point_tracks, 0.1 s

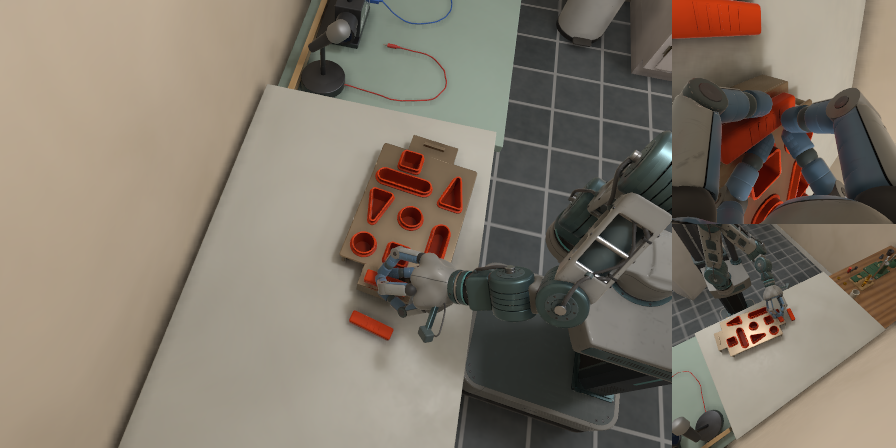R 95 106 934, -72 -2 69, -12 -98 -15, 19, tips 0 -28 156, 10 0 150, 0 11 150, -27 0 157. Base. Camera 961, 1 -42 -91
0: (435.5, 283.2, 0.851)
1: (383.9, 286.2, 0.937)
2: (381.8, 267.2, 0.931)
3: (0.000, -0.028, 0.156)
4: (0.010, 0.000, 0.150)
5: (0.000, 0.011, 0.150)
6: (-0.027, 0.000, 0.157)
base: (0.000, 0.000, 0.000)

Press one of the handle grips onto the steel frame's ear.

0: (434.8, 283.1, 0.849)
1: (382.8, 282.6, 0.933)
2: (381.5, 270.8, 0.930)
3: (0.000, -0.019, 0.152)
4: (0.007, 0.000, 0.148)
5: (0.000, 0.007, 0.148)
6: (-0.012, 0.000, 0.150)
